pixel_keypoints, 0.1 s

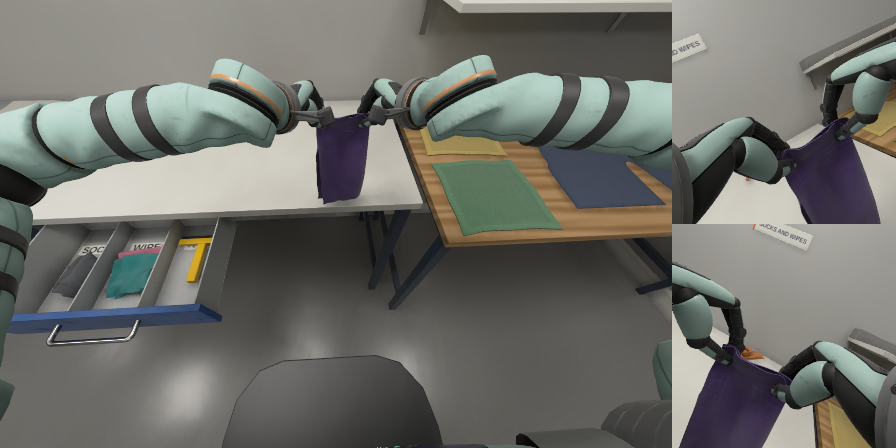R 50 -196 427, -43 21 88, -5 -98 21, 0, tips 13 35 103, 17 46 104, 4 45 104. L -26 -191 424, 38 18 91, 4 98 -22, 0, tips 14 -36 103, 18 -47 105, 4 -45 104. Base. Head -3 45. Camera 1309, 1 -57 -82

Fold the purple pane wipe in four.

R569274502t502514494i500490496m500496498 L448278501t501486494i499512495m500503498 B500500500
